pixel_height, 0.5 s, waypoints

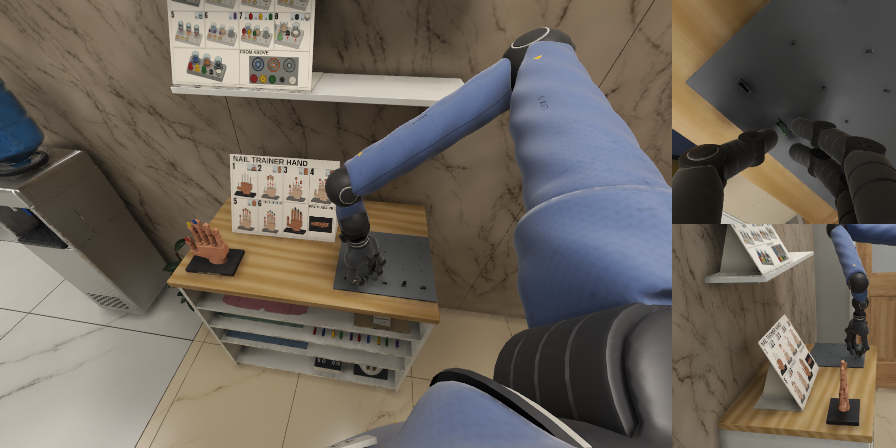R 98 701 491, 21 98 4, 77 -19 61, 12, tips 0 -18 177, 15 17 178, -15 17 178. Head -26 43. Camera 745, 0 69 72, 100 0 0

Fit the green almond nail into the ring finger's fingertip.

R366276043500500500488t500509500i500490500m500492500 E501500
